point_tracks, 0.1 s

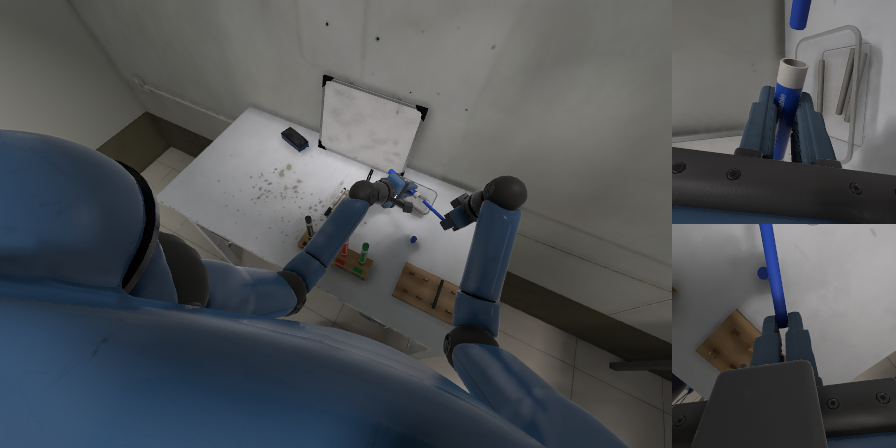R 317 -2 770, -13 27 95, 87 -43 24, 9. L 235 -111 865, 73 -15 66, -39 71 59, 19. Base. Camera 1603, 0 -49 -87
0: (472.9, 209.0, 0.655)
1: (442.9, 224.6, 0.766)
2: (450.9, 220.2, 0.773)
10: (386.0, 190.7, 0.785)
11: (405.6, 192.8, 0.876)
12: (412.3, 183.2, 0.853)
base: (0.000, 0.000, 0.000)

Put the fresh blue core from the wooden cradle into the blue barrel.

0: (471.2, 204.4, 0.659)
1: (441.7, 220.8, 0.770)
2: (449.0, 216.4, 0.777)
10: (383.9, 190.0, 0.790)
11: (408.0, 190.7, 0.869)
12: (411.1, 185.5, 0.857)
